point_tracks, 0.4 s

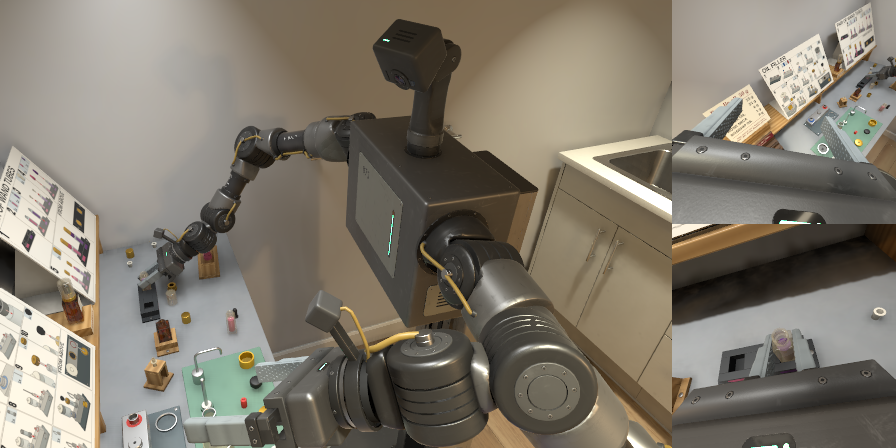R -559 164 1407, -80 60 2, -37 -52 77, 24. L -100 176 491, -89 20 41, 38 -15 91, 110. Base. Camera 978, 3 -84 -55
0: (175.1, 254.8, 1.405)
1: (142.9, 284.3, 1.390)
2: (141.8, 275.1, 1.424)
10: (341.9, 389.8, 0.442)
11: (268.5, 369.3, 0.551)
12: (194.4, 431.9, 0.432)
base: (0.000, 0.000, 0.000)

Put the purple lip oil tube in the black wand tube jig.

0: (175.1, 255.3, 1.406)
1: (142.7, 282.4, 1.400)
2: (142.2, 278.1, 1.416)
10: (342.0, 389.5, 0.442)
11: (268.6, 369.1, 0.551)
12: (194.4, 431.5, 0.432)
